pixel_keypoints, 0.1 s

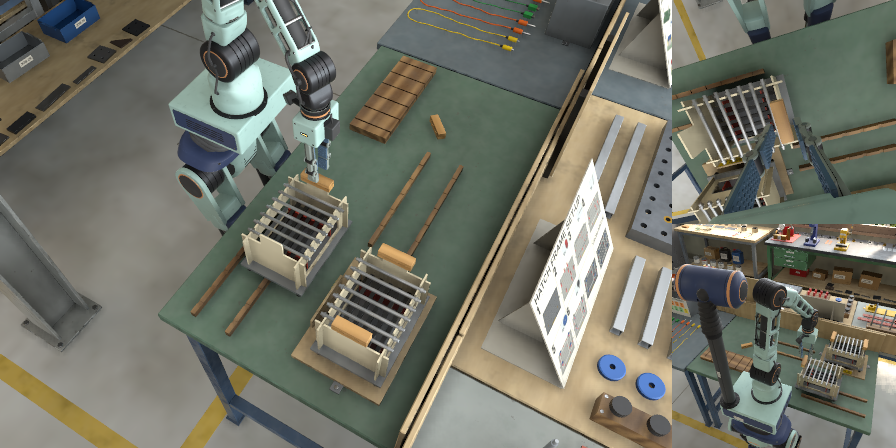R -42 -132 1336, 1 58 81, 51 -71 50, 34. Base. Camera 1231, 0 -58 -82

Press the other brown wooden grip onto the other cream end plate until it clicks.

R489342492482410491497385494 B500500500
